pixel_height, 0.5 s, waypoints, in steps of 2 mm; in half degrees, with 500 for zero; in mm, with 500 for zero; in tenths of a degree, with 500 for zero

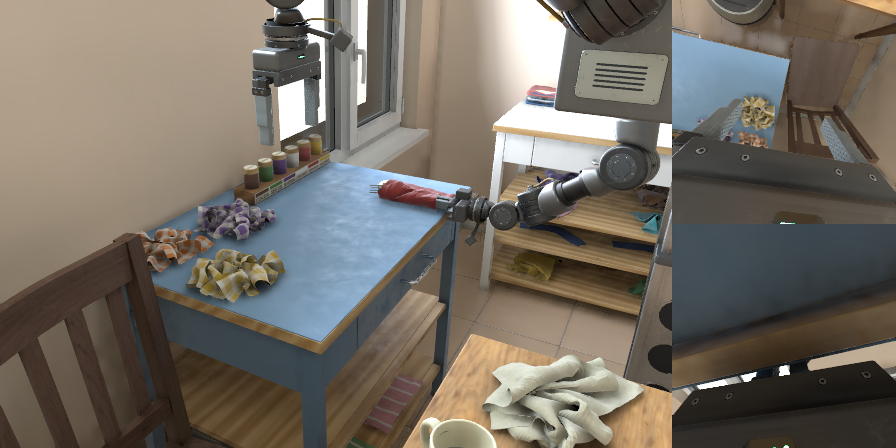R 241 609 1438, -87 0 49, -49 -6 -87, 12. L -72 248 877, 0 100 0, -51 0 -86, 110. Base. Camera 1385, 0 43 90, 100 1 0

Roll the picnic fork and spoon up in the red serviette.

R430199388 L289126569 B500500500
